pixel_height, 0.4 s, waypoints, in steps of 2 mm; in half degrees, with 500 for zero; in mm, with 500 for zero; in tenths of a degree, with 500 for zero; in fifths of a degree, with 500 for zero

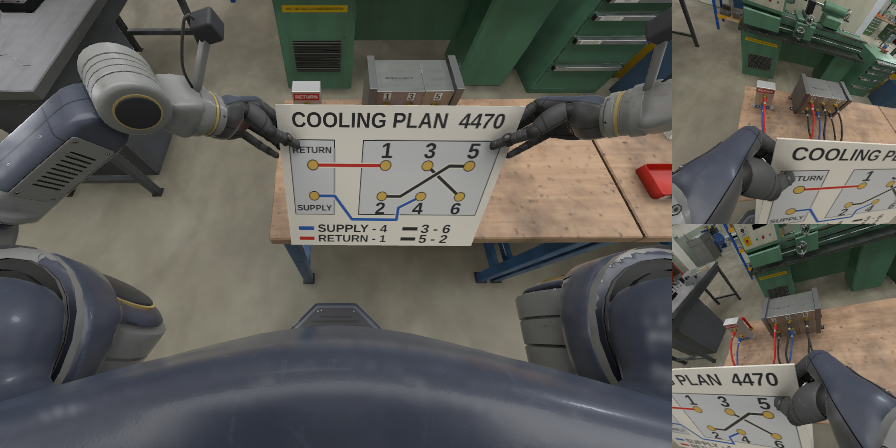R 290 355 322, -75 65 -13, 16 37 92, 0, tips 15 40 124, 21 52 126, 3 52 125, -13 53 122, -28 49 109. L -77 356 323, 75 65 -13, 15 -37 -92, 0, tips 16 -40 124, 23 -52 125, 4 -53 125, -12 -53 122, -28 -50 109. Base. Head 0 66. Camera 1579, 0 91 41, 100 0 0

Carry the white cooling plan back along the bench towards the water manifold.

R496140612500500500500t505527487i498482491m501493496r501495497l500500500 L293140612500500500501t502472486i497517492m501508496r501508496l500499500 B480545500 E500500
